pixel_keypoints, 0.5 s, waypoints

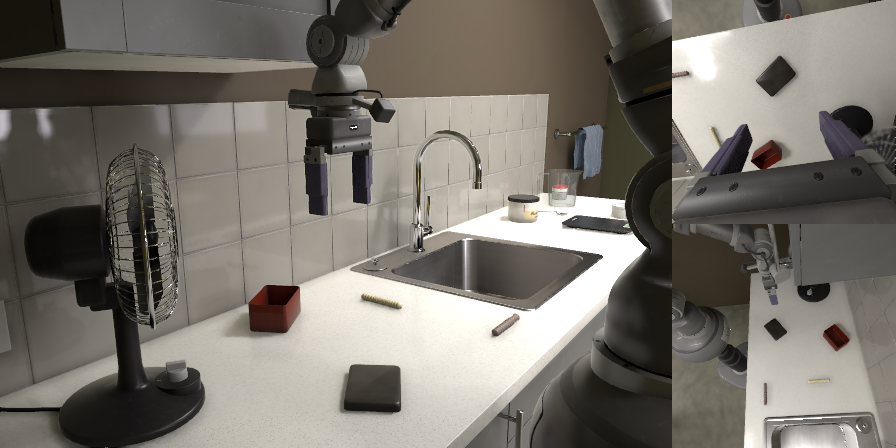R 7 -35 826, 2 97 22, -62 19 -76, 94. Camera 1365, -2 -97 -22

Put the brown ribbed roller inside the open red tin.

R517357520534470501501483546
